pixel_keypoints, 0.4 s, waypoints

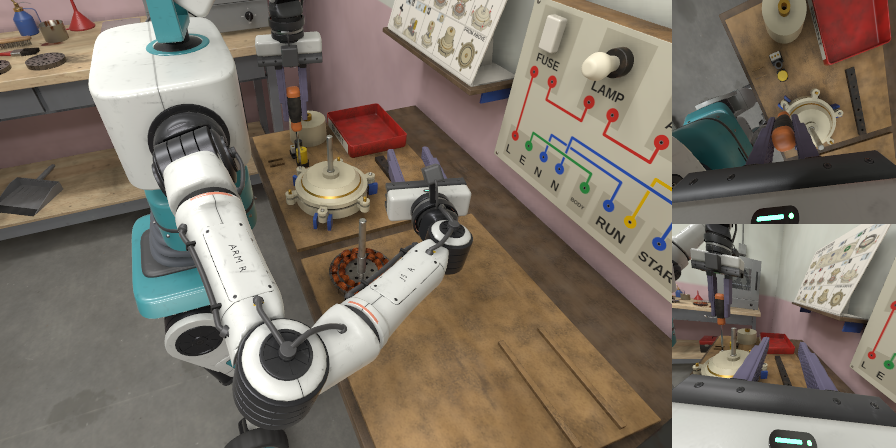R 138 -128 793, -7 -62 78, 100 -7 3, 55. L -91 -247 935, 2 74 67, 99 -10 8, 29. Base. Camera 649, -2 -74 -67

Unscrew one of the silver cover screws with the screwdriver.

R586451501 L456244489465325489456327491 B500500500
